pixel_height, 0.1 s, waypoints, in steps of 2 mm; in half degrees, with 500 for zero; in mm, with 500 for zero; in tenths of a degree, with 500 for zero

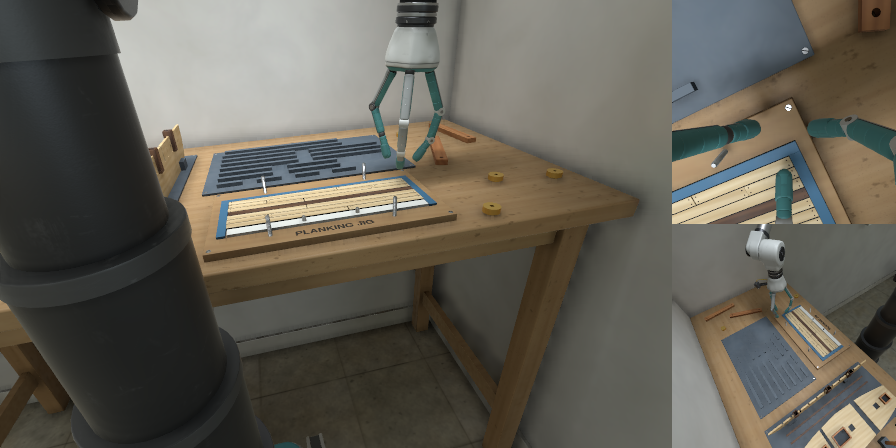R 107 200 597, -6 100 4, 73 7 -68, 46, tips 0 -30 200, 26 15 200, -26 15 200. Base. Camera 1070, -3 49 87, 100 6 0

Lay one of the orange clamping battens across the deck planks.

R424141434499460496499t500501500i499500500m501499500 B500500500
